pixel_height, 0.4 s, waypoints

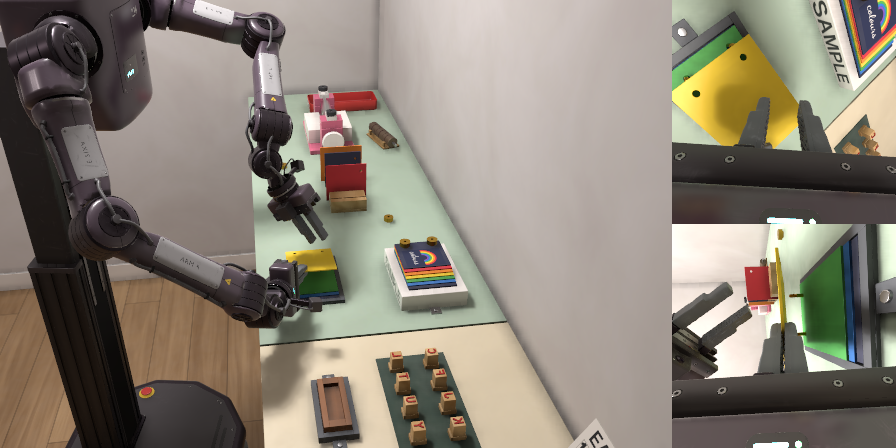R -89 839 1214, 32 19 93, 3 98 -21, 2. L -56 788 1281, 52 85 -10, 74 -50 -45, 28. Base. Camera 913, -1 51 86, 100 2 0

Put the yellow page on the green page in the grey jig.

R301269068500500500498 L316235125 B500500500
